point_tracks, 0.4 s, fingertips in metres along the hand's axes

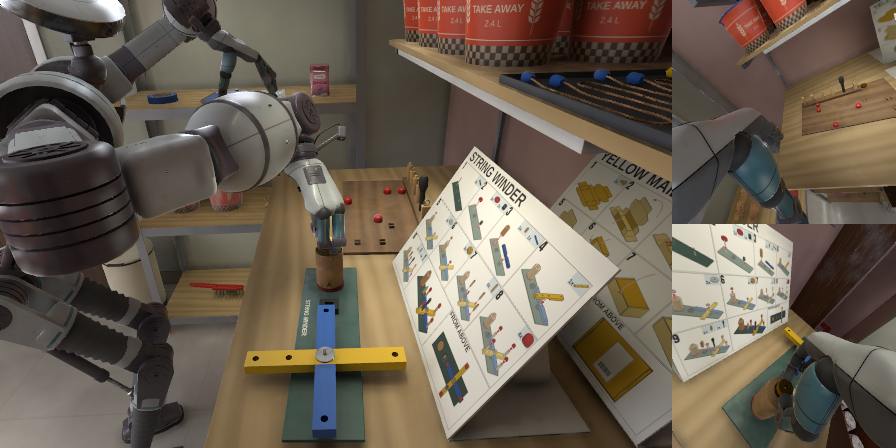R -18 44 782, 3 88 47, 32 44 -84, 10, tips 22 36 134, 28 77 135, 9 56 86. L -244 -354 1111, 2 88 47, -91 21 -35, 119, tips 21 14 152, 30 -130 154, 6 -130 154. Camera 1406, -2 -88 -47
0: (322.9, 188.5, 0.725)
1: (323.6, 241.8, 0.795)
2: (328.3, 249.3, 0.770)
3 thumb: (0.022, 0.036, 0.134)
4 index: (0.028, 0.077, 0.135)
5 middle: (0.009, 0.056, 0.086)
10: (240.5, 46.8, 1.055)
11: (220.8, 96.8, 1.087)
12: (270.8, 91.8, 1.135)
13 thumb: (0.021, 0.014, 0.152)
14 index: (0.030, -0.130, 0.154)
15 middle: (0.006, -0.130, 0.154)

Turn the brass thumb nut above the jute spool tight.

0: (323.8, 188.8, 0.725)
1: (323.9, 241.3, 0.797)
2: (329.5, 250.3, 0.767)
3 thumb: (0.020, 0.033, 0.133)
4 index: (0.031, 0.082, 0.135)
10: (240.8, 46.9, 1.055)
11: (221.0, 96.9, 1.087)
12: (271.0, 91.9, 1.135)
